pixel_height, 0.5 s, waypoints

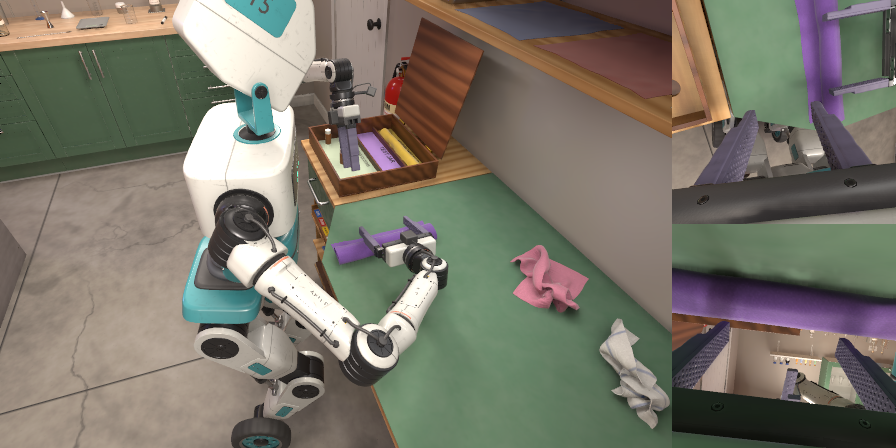R 130 755 854, -33 25 91, -94 -2 -34, 126. L 37 641 997, 13 91 -39, 29 -42 -86, 63. Base. Camera 812, -1 66 75, 100 1 0

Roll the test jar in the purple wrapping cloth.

R385227057500500500500 L350164170 B500500500
